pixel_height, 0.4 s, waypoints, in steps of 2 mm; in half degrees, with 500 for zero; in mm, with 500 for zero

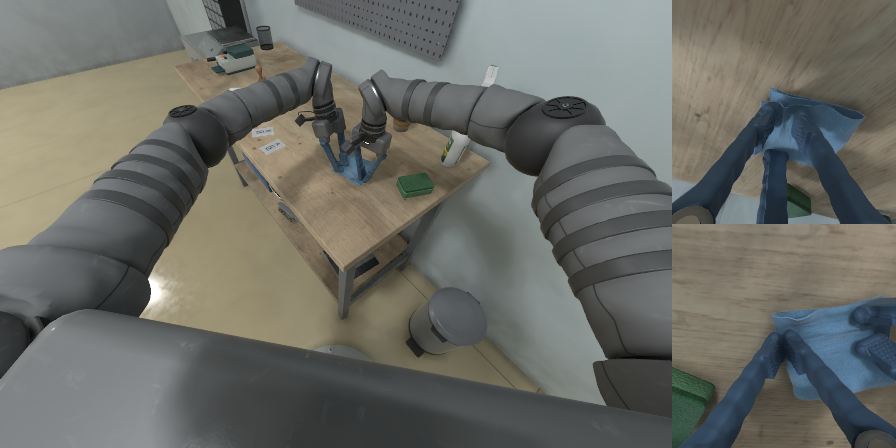R 91 502 540, -2 100 2, -80 -2 60, 0. L 16 493 585, 26 95 -16, 52 0 85, 18. Camera 1416, 0 82 58, 100 0 0

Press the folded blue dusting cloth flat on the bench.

R364177455500500500500 L339156477500500500542
